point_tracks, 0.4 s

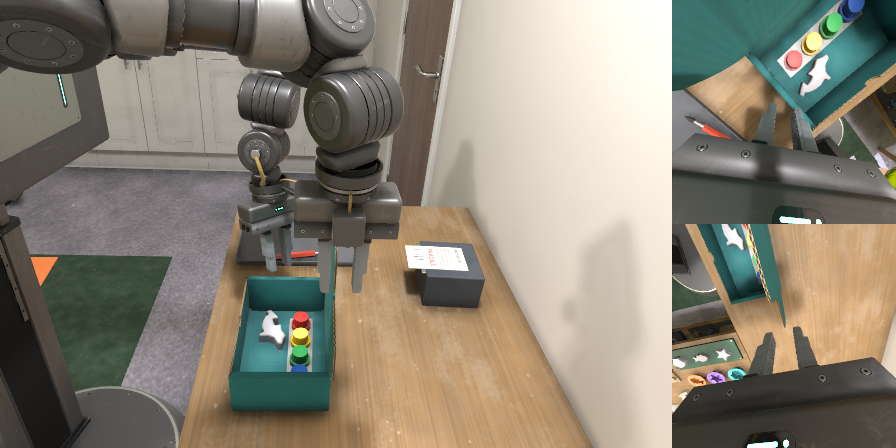R 6 66 591, -5 85 53, 100 2 7, 26. L -103 67 907, 7 93 36, -78 28 -56, 22. Base. Camera 644, 5 -85 -53
0: (346.5, 189.0, 0.527)
1: (320.2, 278.9, 0.589)
2: (359.5, 279.3, 0.592)
10: (270.1, 197.2, 0.864)
11: (268.1, 263.9, 0.895)
12: (287.7, 256.5, 0.919)
base: (0.000, 0.000, 0.000)

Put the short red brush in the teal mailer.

0: (346.3, 189.0, 0.527)
1: (320.1, 278.8, 0.589)
2: (359.3, 279.2, 0.592)
10: (275.7, 187.4, 0.914)
11: (280.3, 249.8, 0.952)
12: (290.6, 239.1, 0.985)
